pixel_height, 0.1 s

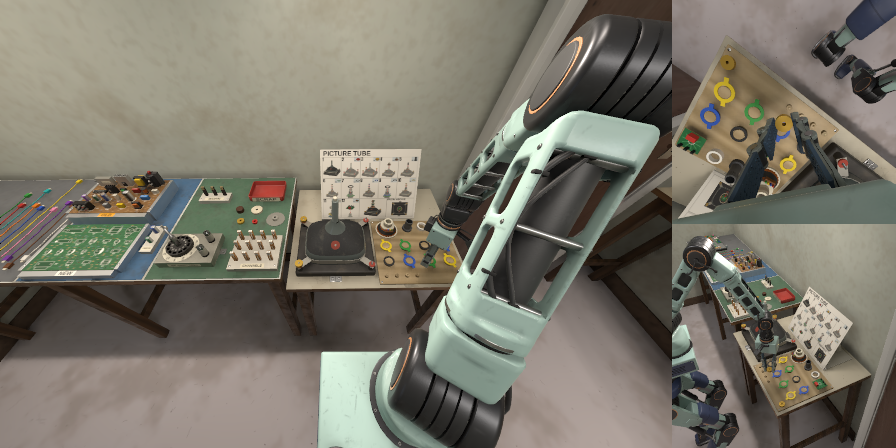R 310 644 409, 0 100 0, -60 0 -80, 27. Base. Camera 752, 0 75 66, 100 0 0

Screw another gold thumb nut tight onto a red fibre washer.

R421256110500453501496 B500500500
